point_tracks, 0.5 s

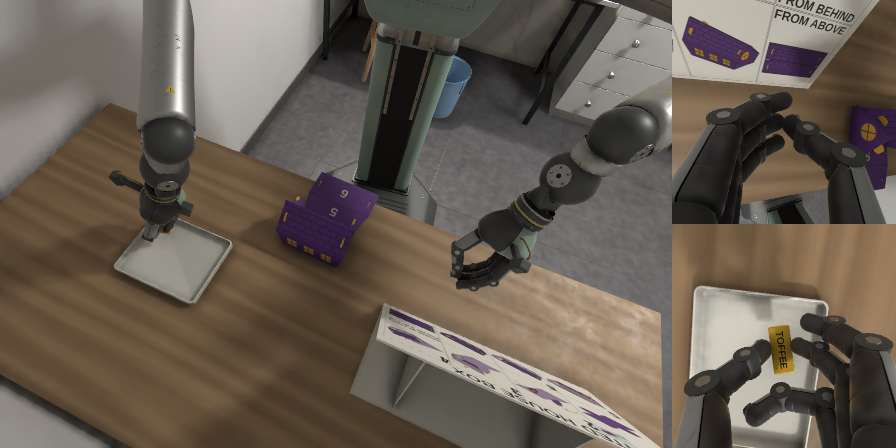R -378 -2 808, -42 39 82, 21 -83 51, 15, tips 0 -20 144, 23 23 147, 0 13 147, -23 -21 98. L 227 88 679, -47 66 59, -85 -52 -9, 0, tips 0 8 145, 23 -2 146, 0 -7 148, -23 -5 146. Camera 1577, 5 -51 -86
0: (161.0, 197.0, 0.710)
1: (154.8, 229.2, 0.799)
2: (162.2, 215.4, 0.817)
3: (0.000, -0.020, 0.144)
4: (0.023, 0.023, 0.147)
5: (0.000, 0.013, 0.147)
6: (-0.023, -0.021, 0.098)
10: (510.3, 228.6, 0.609)
11: (456.3, 269.1, 0.678)
12: (465.4, 274.8, 0.680)
13: (0.000, 0.008, 0.145)
14: (0.023, -0.002, 0.146)
15: (0.000, -0.007, 0.148)
16: (-0.023, -0.005, 0.146)

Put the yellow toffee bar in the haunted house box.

0: (172.6, 189.7, 0.700)
1: (166.5, 220.0, 0.793)
2: (170.8, 211.9, 0.804)
3: (0.000, -0.013, 0.142)
4: (0.023, 0.024, 0.147)
5: (0.000, 0.004, 0.144)
10: (510.5, 228.6, 0.609)
11: (456.4, 269.0, 0.678)
12: (465.7, 274.8, 0.680)
13: (0.000, 0.004, 0.144)
15: (0.000, -0.004, 0.147)
